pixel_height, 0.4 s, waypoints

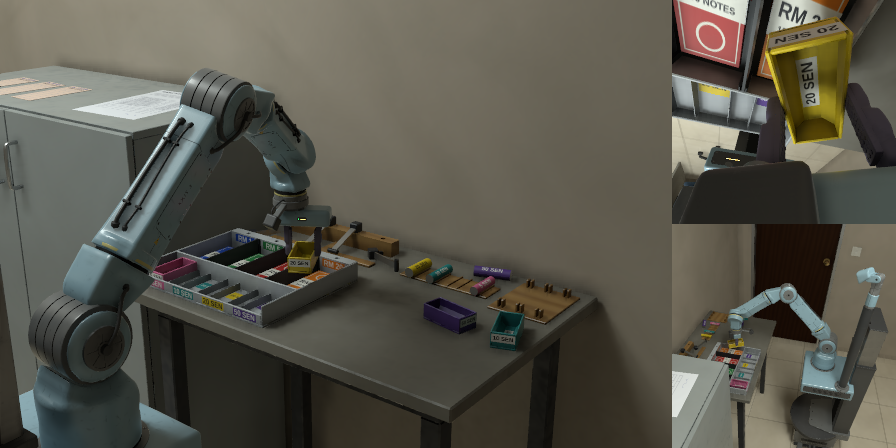R -92 620 1668, 0 100 0, 99 0 -13, 45. Base. Camera 724, 0 32 95, 100 1 0

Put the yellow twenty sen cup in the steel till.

R226251101499557500496
